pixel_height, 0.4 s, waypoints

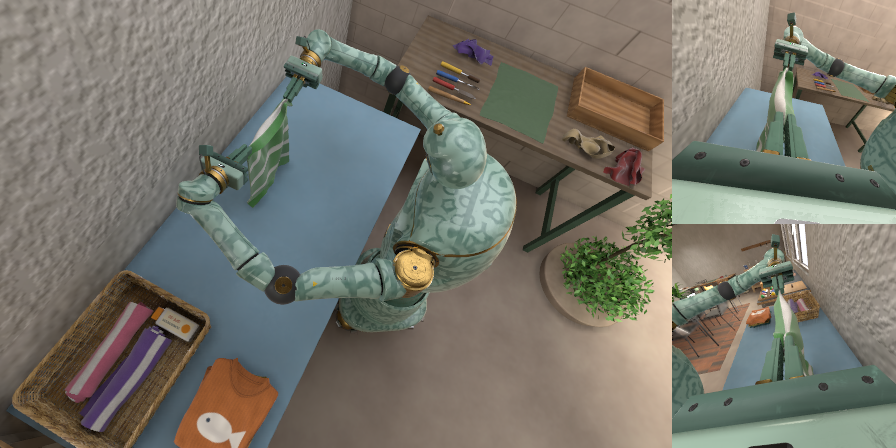R -56 748 779, -42 24 -87, -90 1 44, 5. L -160 746 564, 42 23 88, 90 0 -43, 5. Base. Camera 1148, 11 90 43, 99 -12 0

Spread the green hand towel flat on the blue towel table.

R299112356497499502495 L259165358502500498501 B500500500
